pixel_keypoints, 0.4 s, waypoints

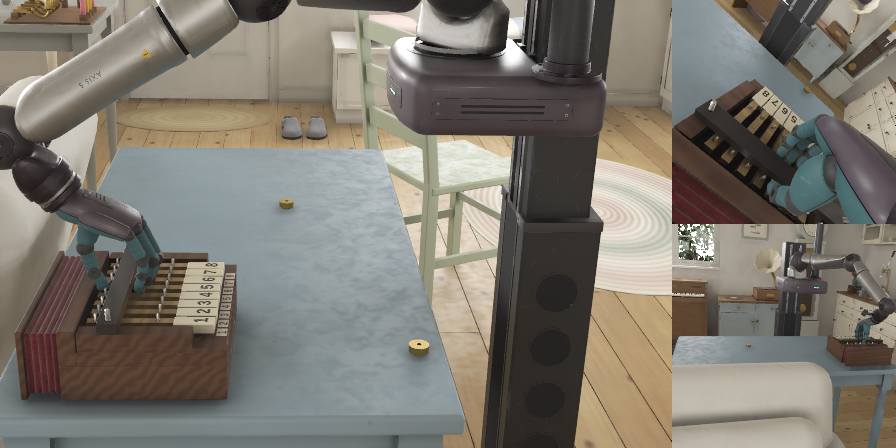R -277 71 1300, 4 92 39, 98 -10 16, 31, tips 15 24 124, 21 70 125, 4 70 125, -13 70 121, -27 72 109. Base. Camera 1431, 2 -93 -36

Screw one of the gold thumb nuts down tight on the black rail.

R273433495267567496304560495t500500500i500499500m500501500r500500500l500500500 B500500500
